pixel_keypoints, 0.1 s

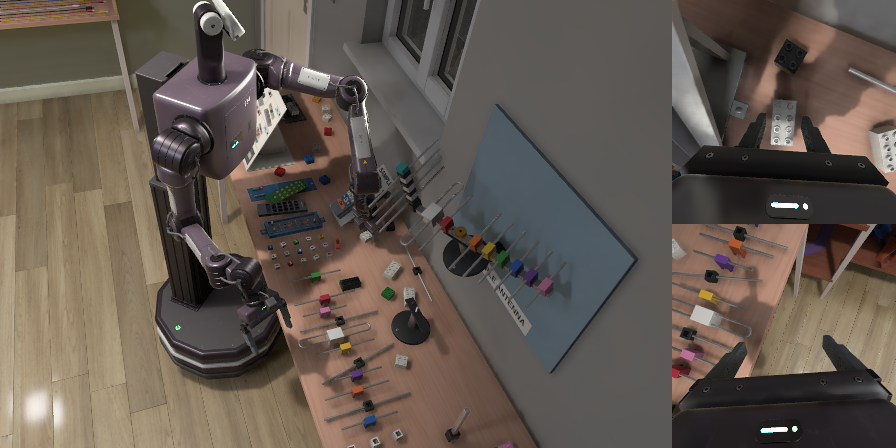R -175 306 1533, 27 86 43, -70 48 -53, 110. L 119 32 1943, 14 55 82, 57 64 -52, 50. Base. Camera 1448, 9 -68 -73

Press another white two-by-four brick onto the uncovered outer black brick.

R421613500 L530483500536518504530506496 B500500500
